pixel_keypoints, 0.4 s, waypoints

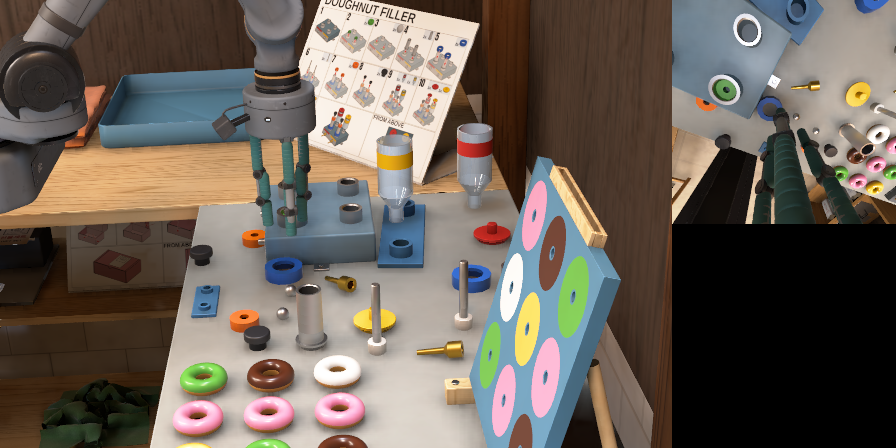R -72 -9 1633, 4 91 41, 96 8 -27, 43. Camera 764, -4 -91 -41

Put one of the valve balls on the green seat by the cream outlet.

R445418486433527490469540481
